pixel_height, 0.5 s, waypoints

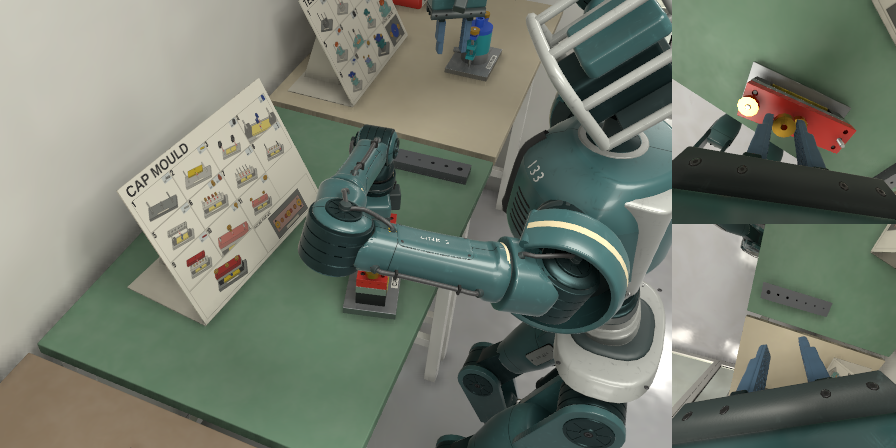R 246 743 1362, 0 100 0, -99 0 -14, 39. L 75 917 963, 1 100 -1, -4 1 100, 29. Base. Camera 1046, 0 68 74, 100 -1 0

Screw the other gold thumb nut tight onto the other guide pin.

R450045303500500500500 L382202130500436500471 B500500500
